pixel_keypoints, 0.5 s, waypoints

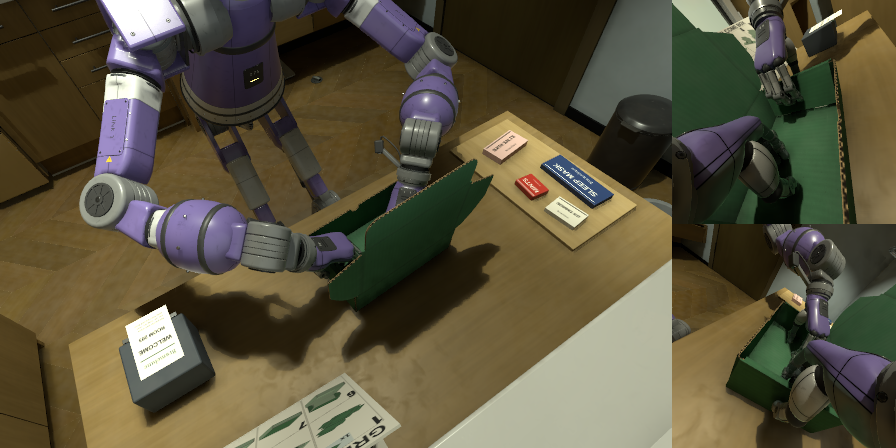R -4 90 786, 10 59 80, 85 -47 24, 25, tips 15 30 123, 21 69 125, 4 71 125, -12 71 122. L 128 33 848, 8 62 78, 34 -76 56, 28, tips 16 -30 123, 21 -73 125, 4 -73 125, -13 -75 121. Base. Camera 722, -9 -60 -79

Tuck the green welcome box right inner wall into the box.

R483522493490572501499564492t501514497i499487497m500494499r500496499 L560472515562508518555540513t499509501i500499500m500499500r500500500
